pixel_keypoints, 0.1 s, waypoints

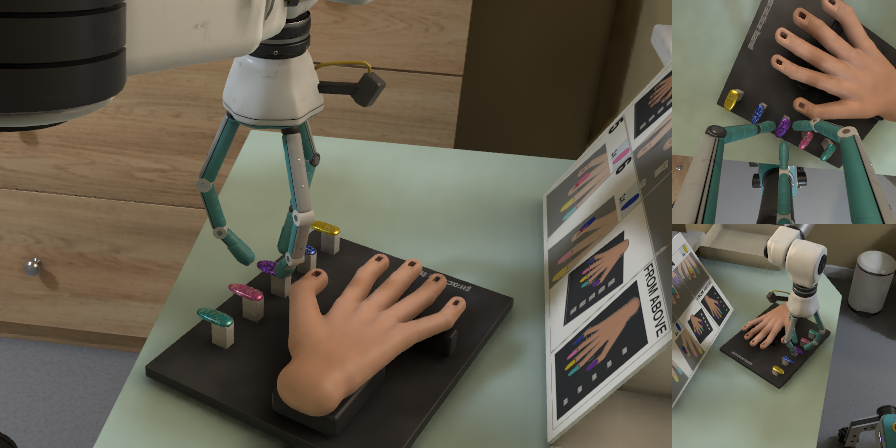R -60 28 829, -5 86 51, -51 42 -75, 31, tips 0 -22 199, 19 11 199, -19 11 199. Camera 509, 4 -86 -51

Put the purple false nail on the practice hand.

R436391509451542510419581506t500500500i500500500m500500500
